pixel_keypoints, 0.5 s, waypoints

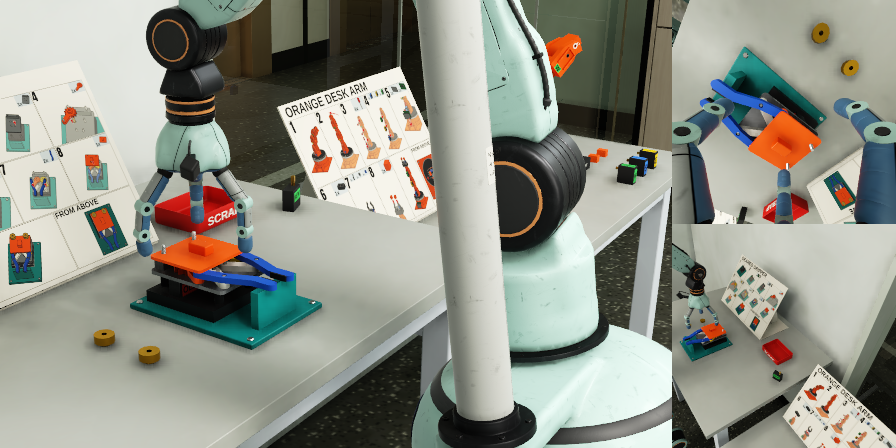R -177 12 1309, -1 93 36, -91 -15 38, 123, tips 0 -69 146, 60 35 146, -60 35 147. Base. Camera 1443, 1 -94 -35

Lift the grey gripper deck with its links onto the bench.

R370380531416527526335496536t500500500i500500500m500500500 B500500500
